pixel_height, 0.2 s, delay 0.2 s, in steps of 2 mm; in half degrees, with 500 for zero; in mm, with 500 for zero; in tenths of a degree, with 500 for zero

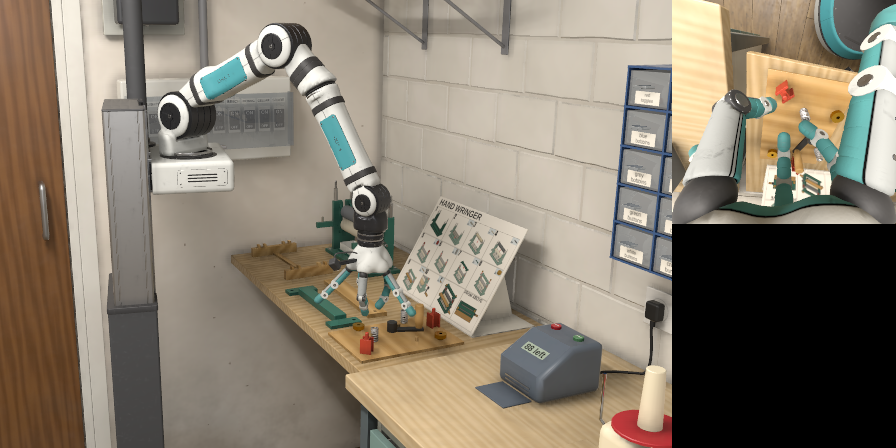R 80 633 1723, -1 100 1, 33 -1 94, 40, tips 0 -28 147, 111 -36 131, 16 23 146, -17 23 146, -111 -36 131. Base. Camera 1598, 0 25 97, 100 -1 0

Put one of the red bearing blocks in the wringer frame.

R367323460499500500501t500500500i502499498m500500500r500500500l498499498 B500500500
